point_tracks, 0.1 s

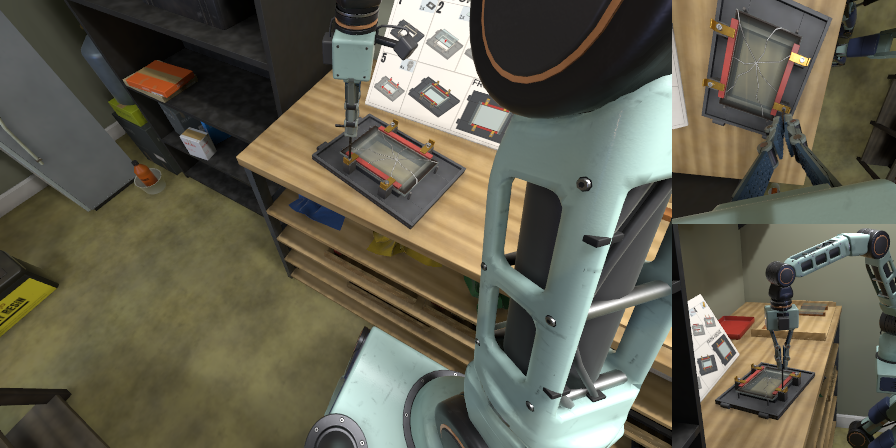R 32 -203 564, 1 52 85, -15 84 -52, 4. Base. Head 30 58. Camera 1393, 0 -53 -85
0: (353.3, 65.9, 0.462)
1: (351.2, 121.1, 0.570)
2: (349.8, 128.7, 0.558)
base: (0.000, 0.000, 0.000)
head: (0.530, 1.014)

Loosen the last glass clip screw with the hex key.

0: (353.8, 66.2, 0.463)
1: (349.7, 122.1, 0.570)
2: (351.8, 128.3, 0.560)
